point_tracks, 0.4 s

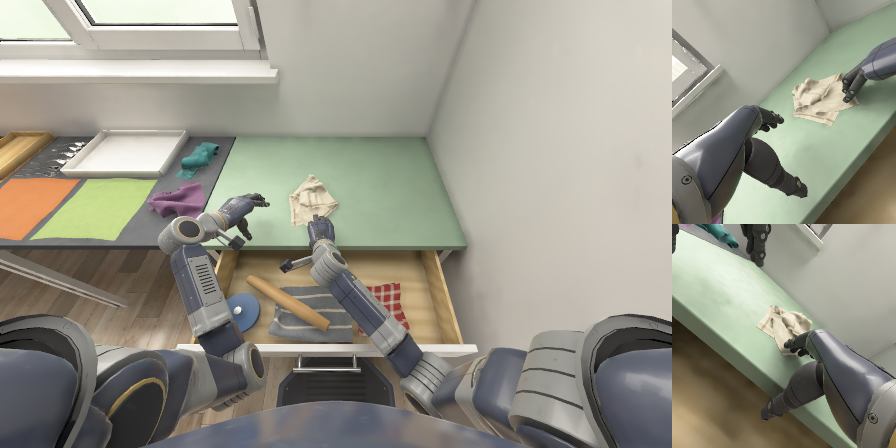R -66 48 741, -7 24 97, -19 -96 23, 96, tips 15 -10 124, 21 104 125, 4 104 125, -12 104 122, -28 103 103. L -243 -12 692, 14 29 95, -36 91 -23, 96, tips 15 11 123, 21 -105 124, 4 -106 125, -13 -106 122, -28 -104 103. Base. Head 0 54. Camera 1426, 0 -58 -81
0: (314.4, 229.9, 0.625)
1: (317.9, 254.9, 0.728)
2: (312.0, 220.9, 0.754)
3: (0.015, -0.010, 0.124)
4: (0.021, 0.104, 0.125)
5: (0.004, 0.104, 0.125)
6: (-0.012, 0.104, 0.122)
7: (-0.028, 0.103, 0.103)
10: (234.4, 204.8, 0.578)
11: (247.9, 236.3, 0.679)
12: (264.3, 202.4, 0.705)
13: (0.015, 0.011, 0.123)
14: (0.021, -0.105, 0.124)
15: (0.004, -0.106, 0.125)
16: (-0.013, -0.106, 0.122)
17: (-0.028, -0.104, 0.103)
base: (0.000, 0.000, 0.000)
head: (0.000, 0.948)

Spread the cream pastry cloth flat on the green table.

0: (314.2, 230.1, 0.627)
1: (317.8, 255.1, 0.730)
2: (311.9, 221.1, 0.756)
4: (0.021, 0.103, 0.125)
10: (234.5, 204.7, 0.578)
11: (248.0, 236.2, 0.678)
12: (264.3, 202.4, 0.705)
13: (0.016, 0.011, 0.123)
14: (0.021, -0.104, 0.125)
